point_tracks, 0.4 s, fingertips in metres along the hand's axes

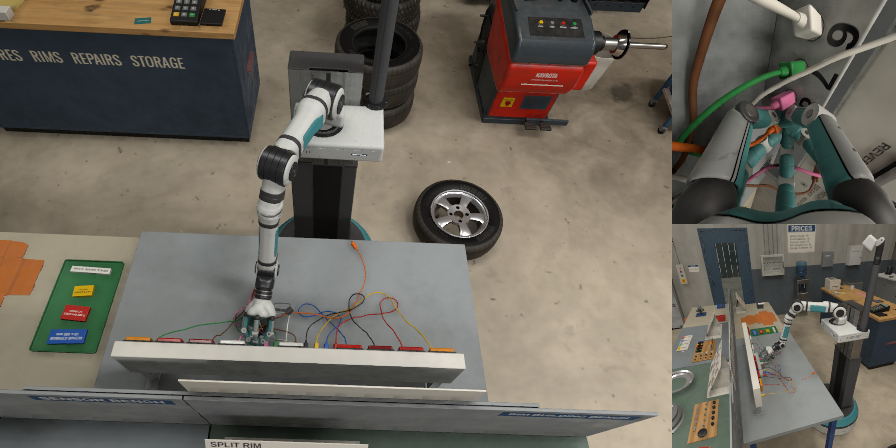R -269 399 1508, -14 99 -8, -61 -15 -78, 4, tips 0 -15 145, 6 -8 140, 5 2 139, -2 10 141, -11 6 142. Base. Camera 2393, 4 -54 -84
0: (260.4, 306.1, 1.517)
1: (257.6, 341.6, 1.518)
2: (252.2, 342.1, 1.499)
3 thumb: (0.000, -0.015, 0.145)
4 index: (0.006, -0.008, 0.140)
5 middle: (0.005, 0.002, 0.139)
6 ring: (-0.002, 0.010, 0.141)
7 little: (-0.011, 0.006, 0.142)
base: (0.000, 0.000, 0.000)

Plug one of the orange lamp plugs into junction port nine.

0: (260.3, 306.3, 1.517)
1: (258.1, 341.9, 1.519)
2: (251.5, 342.4, 1.496)
3 thumb: (0.000, 0.007, 0.129)
4 index: (-0.014, 0.005, 0.122)
5 middle: (-0.009, -0.012, 0.123)
6 ring: (0.009, -0.013, 0.122)
7 little: (0.017, 0.003, 0.120)
